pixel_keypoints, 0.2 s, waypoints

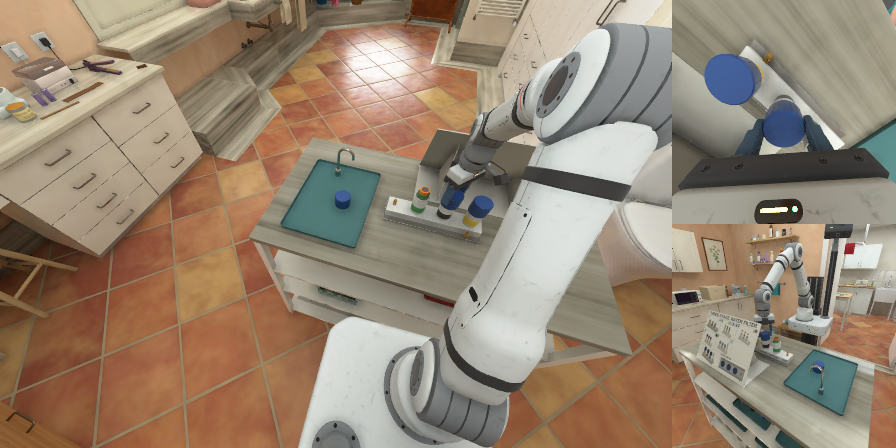R 356 -84 755, 0 59 81, -85 42 -31, 55. Camera 1551, 0 -58 -81

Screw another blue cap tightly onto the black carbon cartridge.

R633412501626457486605457516
